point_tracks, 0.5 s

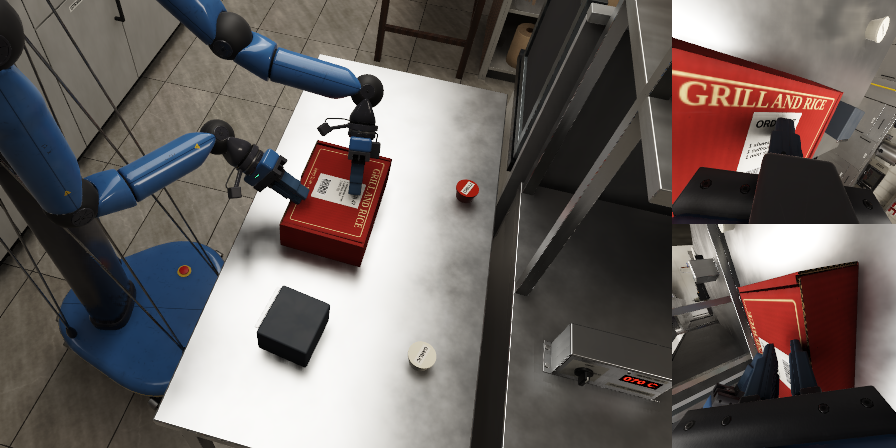R -83 -67 1236, 77 54 34, -57 35 75, 18. L 44 -80 1259, -11 96 24, -5 23 -97, 0. Base. Camera 1067, 6 -59 -81
0: (255.6, 163.6, 1.195)
1: (303.1, 190.6, 1.222)
2: (294.5, 197.0, 1.250)
10: (360.3, 136.8, 1.231)
11: (353.9, 189.2, 1.249)
12: (354.0, 187.7, 1.269)
base: (0.000, 0.000, 0.000)

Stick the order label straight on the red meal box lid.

0: (255.4, 164.9, 1.197)
1: (302.8, 191.8, 1.223)
2: (294.1, 198.3, 1.252)
10: (339.9, 133.1, 1.239)
11: (333.7, 185.1, 1.258)
12: (334.1, 183.7, 1.278)
